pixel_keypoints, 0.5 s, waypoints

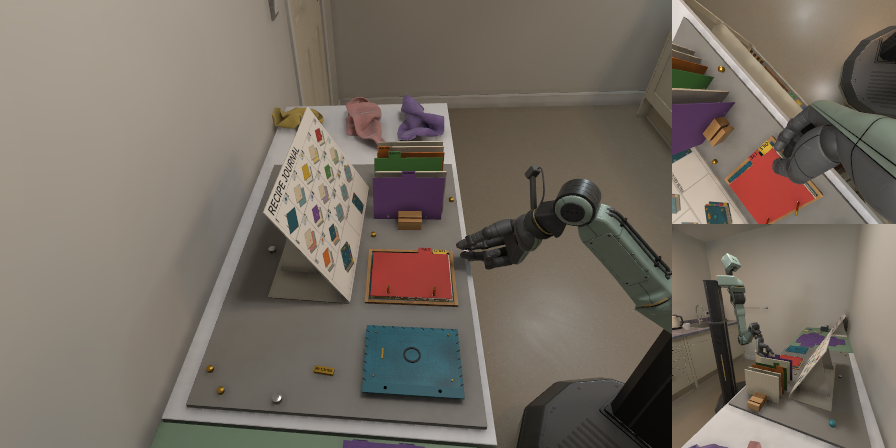R 299 53 1020, -89 24 38, 45 44 77, 11, tips 19 41 149, 31 71 150, 9 71 150, -14 48 80. Base. Camera 817, -8 -74 -67

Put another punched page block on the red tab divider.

R680481542625488536627487545t500500500i500500500m500501500r500500500 B500500500
